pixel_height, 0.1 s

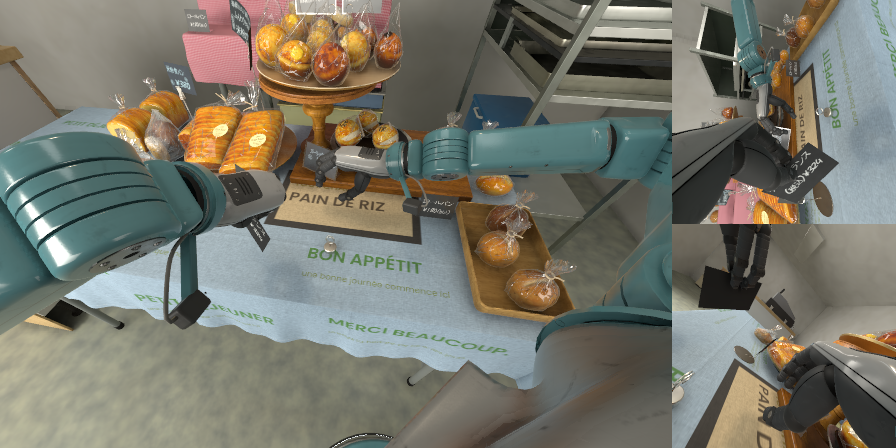R -7 346 398, -46 87 19, -80 -50 33, 39, tips 15 20 124, 21 74 125, 4 74 125. L -126 273 258, -35 81 47, -77 3 -64, 0, tips 15 -41 124, 21 -52 126, 5 -53 125. Camera 417, 0 76 65, 100 0 0

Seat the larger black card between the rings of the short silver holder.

R332187071t500500500i500500500m500500500 L269207145493487488500t501490497i499506498m500503499
